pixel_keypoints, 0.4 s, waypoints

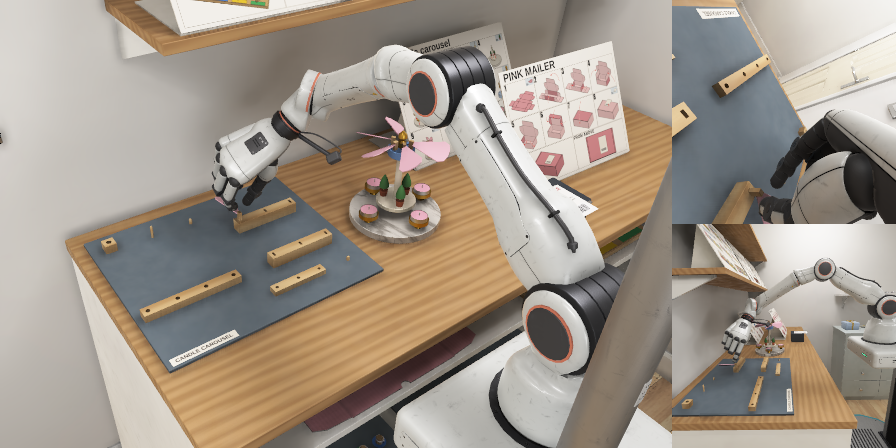R -209 -54 1407, -31 52 80, -78 34 -53, 3, tips 29 47 177, 30 83 177, 9 62 106, -14 57 93, -31 55 85. Base. Camera 898, 4 -80 -60

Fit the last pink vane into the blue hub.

R410402505407456502396462499t500500500i500501501m500500500r500500500l500500500 B500500500
